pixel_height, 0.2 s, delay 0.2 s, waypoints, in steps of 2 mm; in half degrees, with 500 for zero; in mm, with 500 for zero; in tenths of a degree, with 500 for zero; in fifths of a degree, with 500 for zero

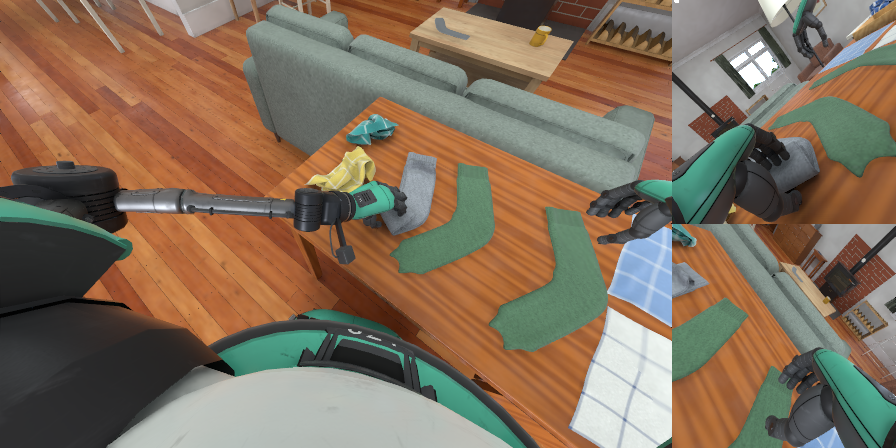R 480 381 194, 0 100 0, 26 0 97, 44, tips 15 17 125, 21 76 125, 4 76 126, -13 77 121, -27 79 109. L 110 469 265, 40 90 16, -83 43 -36, 42, tips 15 -19 125, 21 -75 126, 4 -75 126, -13 -76 122, -28 -78 109. Base. Head 15 55. Camera 1277, -3 88 47, 100 3 0

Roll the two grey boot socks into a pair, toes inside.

R601223448500501500499t500500500i500500501m500500500r500500500l500500500 L388217403499500501488t500494500i500508500m500507500r500506500l500507500 B500500500
